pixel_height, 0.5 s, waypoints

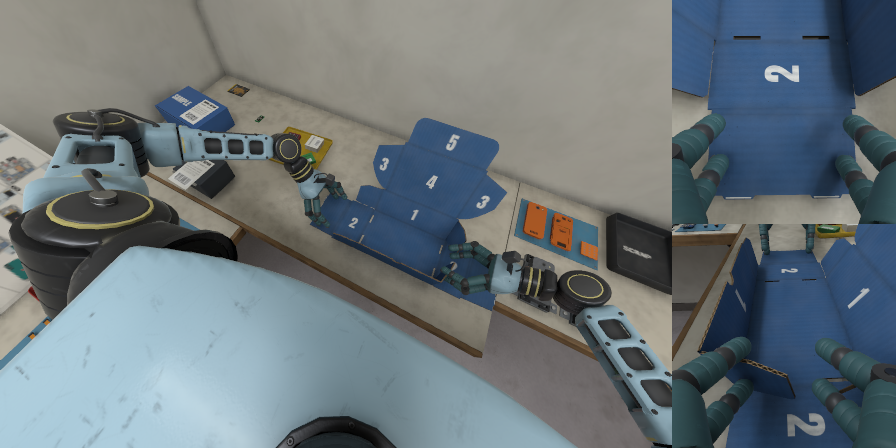R 288 541 170, -77 48 41, 48 2 88, 48, tips 20 -33 131, 19 32 131, -19 31 131, -19 -34 131. L -15 574 347, 50 82 -27, -48 0 -88, 90, tips 19 53 131, 19 -53 131, -19 -55 131, -19 52 131. Base. Head 29 63. Camera 601, 0 89 46, 100 0 0

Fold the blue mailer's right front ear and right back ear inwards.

R456262060503500500526t495480498i500509500m500514500r500509500 L330210016500500499501t500500500i500500500m500506501r500504500 B500500501
